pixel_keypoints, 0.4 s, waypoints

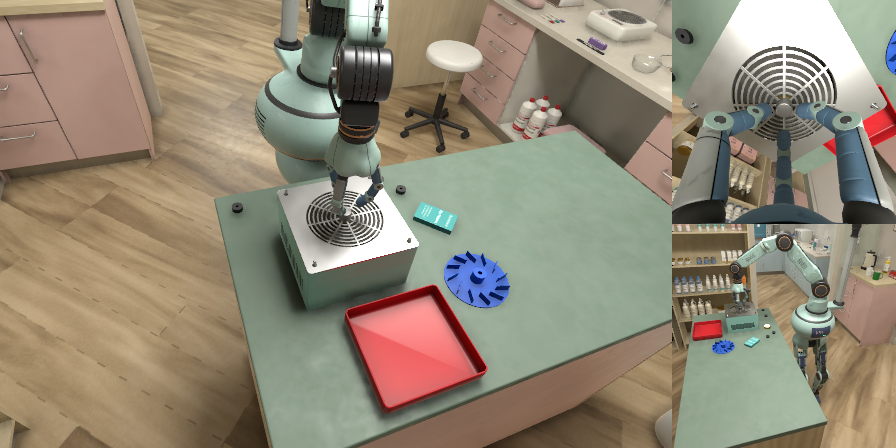R 21 -45 759, -7 67 73, 57 63 -52, 34, tips 0 -25 147, 22 12 146, -22 12 147. Base. Camera 1560, 7 -67 -74

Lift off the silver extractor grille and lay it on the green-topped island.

R515408530500467528518494525t500499500i500500500m500500500 B500500500
